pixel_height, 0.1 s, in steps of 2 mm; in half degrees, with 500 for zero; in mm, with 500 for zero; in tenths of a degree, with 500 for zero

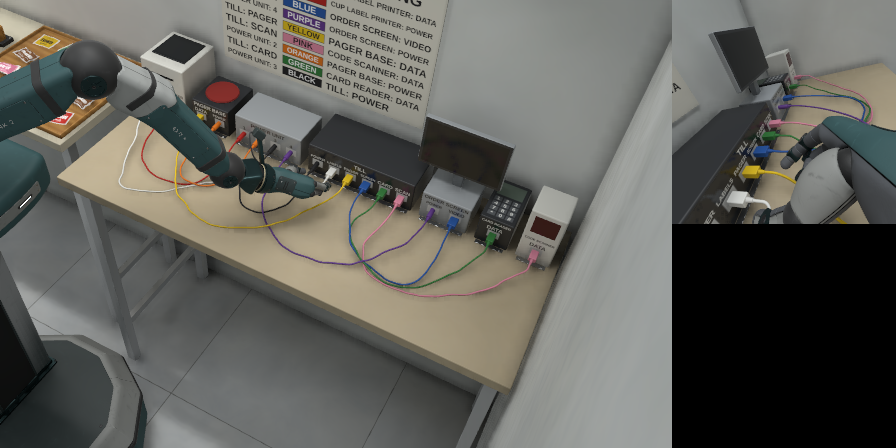R 21 1108 1145, 39 54 74, 85 9 -52, 34, tips 15 14 124, 15 80 125, 6 44 75. Base. Camera 2039, 5 74 67, 100 -6 0

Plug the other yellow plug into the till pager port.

R290177473498500505499t500500500i500499500m500500500 B500500500
